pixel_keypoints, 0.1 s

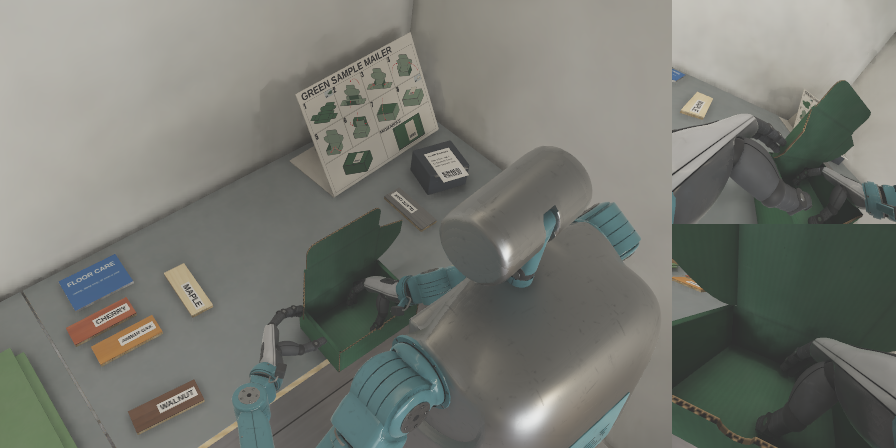R 63 209 1597, -38 74 55, -57 -66 49, 72, tips 16 3 124, 21 90 126, 4 91 125. L -57 215 1435, 81 -27 53, 56 63 -54, 73, tips 15 -3 125, 20 -92 125, 4 -91 126. Base. Camera 2181, 1 -66 -75

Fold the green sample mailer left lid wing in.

R547583506537656508516617505t497502500i500500500m499499500 L440683500498667506472627502t500499500i500502500m500501500 B500500500
